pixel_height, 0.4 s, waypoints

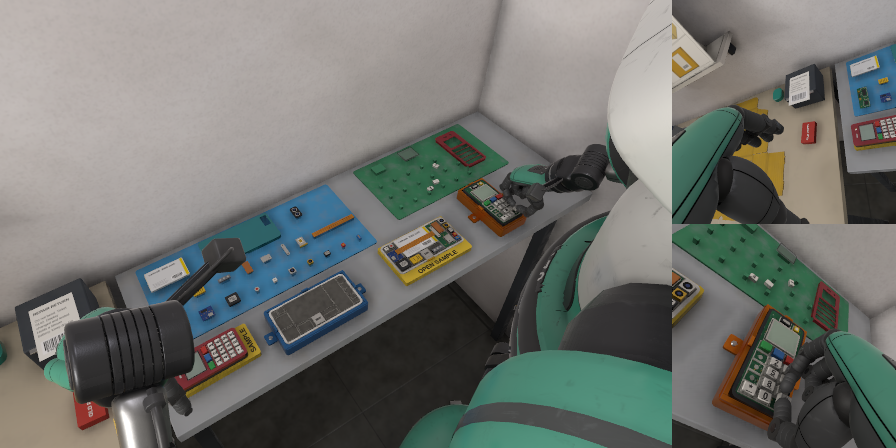R 360 774 708, 0 100 0, -48 -1 88, 0, tips 17 35 106, 19 56 108, 6 45 63, -10 43 56, -22 42 51. L -218 473 211, 0 100 0, 83 0 -56, 96, tips 15 12 123, 21 -106 124, 4 -106 125, -12 -107 122, -28 -104 102. Base. Camera 812, -3 75 66, 100 3 0

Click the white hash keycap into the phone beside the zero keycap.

R515208037499499500499t500505497i501496498m500500500r500499500l500500500 L140373340500500500500 B500500500
